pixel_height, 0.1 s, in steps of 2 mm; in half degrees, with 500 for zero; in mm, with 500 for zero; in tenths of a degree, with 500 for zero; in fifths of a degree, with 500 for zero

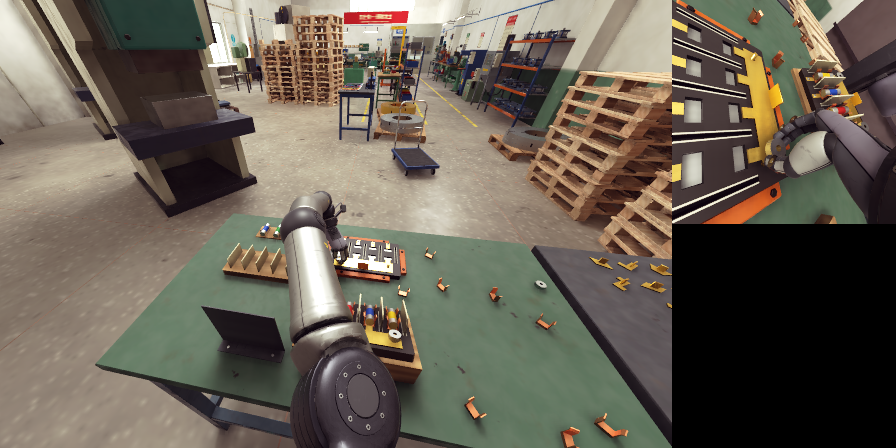R 11 566 538, 0 100 0, 50 0 -87, 22, tips 12 22 105, 20 56 105, 5 57 106, -8 36 47. Base. Head -80 38. Camera 1456, 0 62 79, 100 0 0

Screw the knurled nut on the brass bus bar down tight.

R338256446500496500504t500498500i500503500m500503500r500500500
